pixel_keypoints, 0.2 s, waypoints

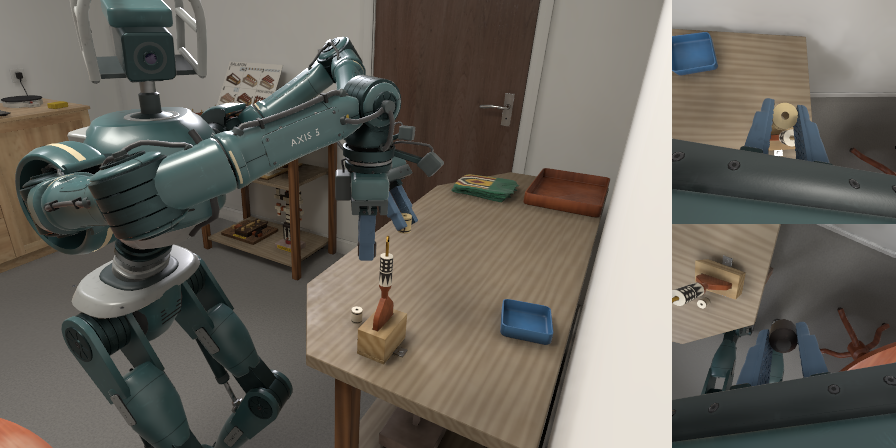R 44 33 681, 0 91 41, -1 41 -91, 26. L 125 -6 838, 45 89 -10, -71 28 -65, 22. Base. Camera 608, 1 -91 -40

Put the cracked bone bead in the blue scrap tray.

R532415501529523495529540508 L577445541603532548612524542 B500500500
